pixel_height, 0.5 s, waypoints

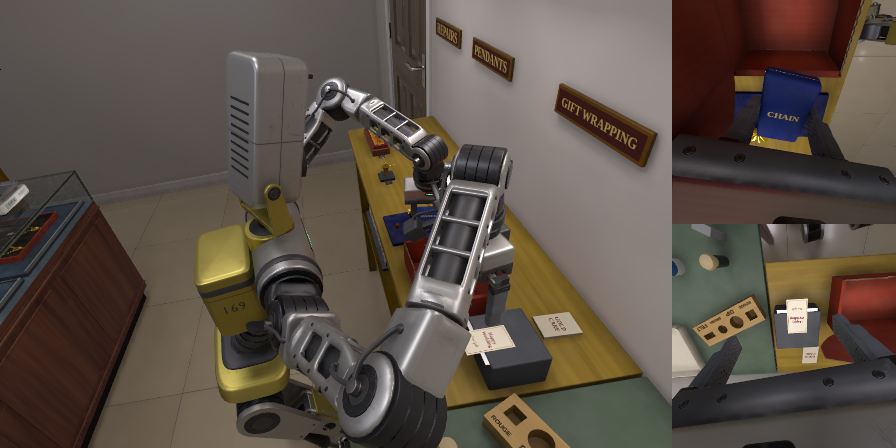R 142 467 419, 0 100 0, -26 0 96, 110. L 146 604 791, 2 98 21, -99 0 13, 53. Base. Camera 728, -9 60 80, 99 14 0

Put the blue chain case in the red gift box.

R469287260 L451268105500474500491
